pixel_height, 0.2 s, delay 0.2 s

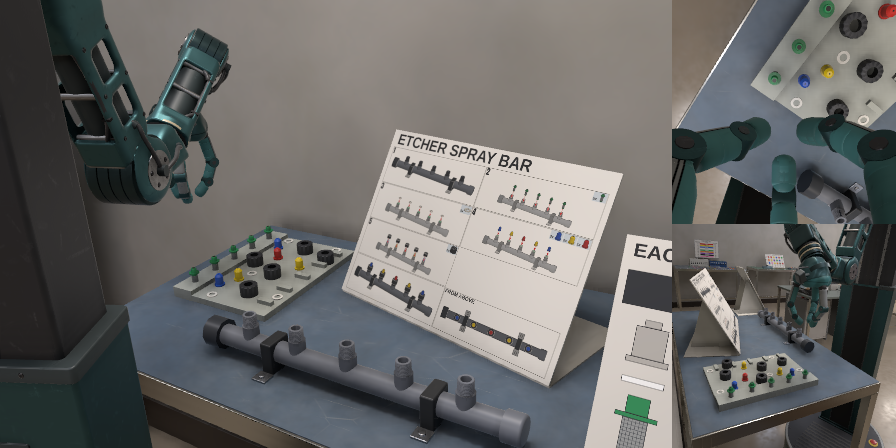R -278 361 1106, 0 100 1, 90 0 -43, 23, tips 0 -20 152, 17 10 152, -17 10 152. Base. Camera 556, -2 37 93, 100 6 0

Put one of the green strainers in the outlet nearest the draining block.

R189190193499500500501t500500500i500500500m500500500 B500500500
